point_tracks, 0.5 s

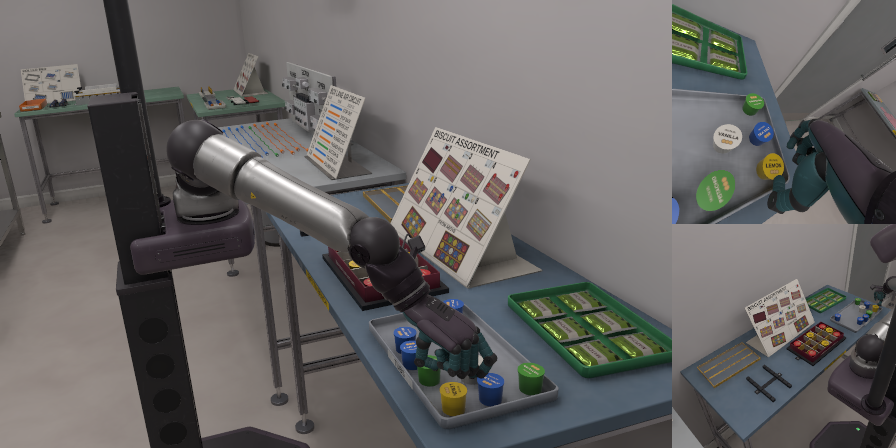R 176 228 944, 7 94 34, 89 10 -45, 27, tips 17 18 107, 16 76 107, 6 44 74, -10 40 66, -22 39 60. Base. Camera 1460, -7 -94 -34
0: (451.7, 303.9, 0.902)
1: (437.1, 372.0, 0.954)
2: (467.7, 378.6, 0.933)
3: (0.017, 0.018, 0.107)
4: (0.016, 0.076, 0.107)
5: (0.006, 0.044, 0.074)
6: (-0.010, 0.040, 0.066)
7: (-0.022, 0.039, 0.060)
base: (0.000, 0.000, 0.000)

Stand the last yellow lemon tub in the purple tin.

0: (452.4, 306.6, 0.903)
1: (437.7, 374.6, 0.955)
2: (468.7, 381.3, 0.933)
5: (0.006, 0.044, 0.073)
6: (-0.010, 0.040, 0.065)
7: (-0.021, 0.039, 0.060)
